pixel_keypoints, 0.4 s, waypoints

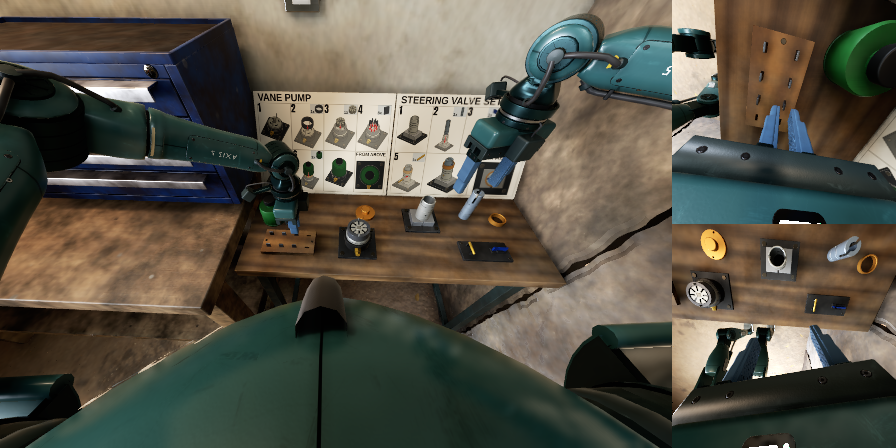R 276 -81 435, -1 64 77, 97 -19 17, 70. L -111 6 607, 0 64 77, 4 -77 64, 14. Base. Head -3 51. Camera 530, 0 -63 -78

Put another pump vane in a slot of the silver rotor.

R679346499 L450457515458498512456512513
